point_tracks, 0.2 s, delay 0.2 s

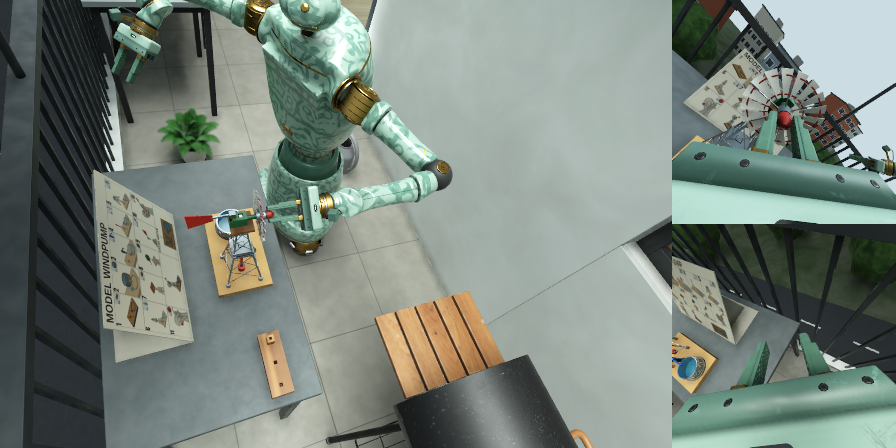R -599 -423 1114, -51 84 20, -83 -54 14, 43. L -159 -25 986, -93 16 -32, -12 -99 -12, 20. Base. Camera 1144, 20 -52 -83
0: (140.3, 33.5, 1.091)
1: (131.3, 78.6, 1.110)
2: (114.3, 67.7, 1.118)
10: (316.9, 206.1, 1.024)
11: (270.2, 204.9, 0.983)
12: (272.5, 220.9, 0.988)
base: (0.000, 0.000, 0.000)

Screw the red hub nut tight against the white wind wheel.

0: (140.3, 33.5, 1.091)
1: (131.2, 78.6, 1.110)
2: (114.2, 67.7, 1.119)
10: (316.7, 205.9, 1.024)
11: (268.9, 202.9, 0.995)
12: (273.5, 223.0, 0.978)
